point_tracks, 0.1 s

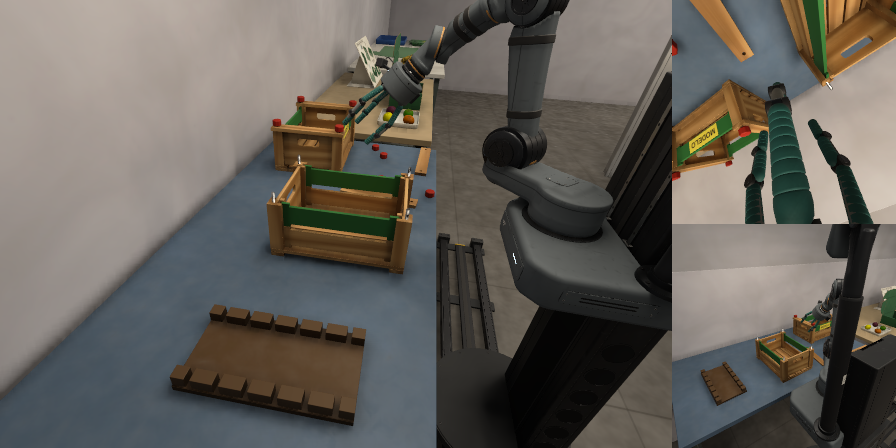R 65 -283 1033, -65 54 53, -9 64 -76, 84. Base. Camera 1361, 3 -82 -56
0: (387.2, 96.1, 0.970)
1: (357.8, 118.7, 1.073)
2: (356.4, 134.2, 0.993)
base: (0.000, 0.000, 0.000)

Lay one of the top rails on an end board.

0: (386.9, 96.2, 0.969)
1: (357.5, 118.8, 1.073)
2: (356.1, 134.3, 0.993)
base: (0.000, -0.041, 0.000)
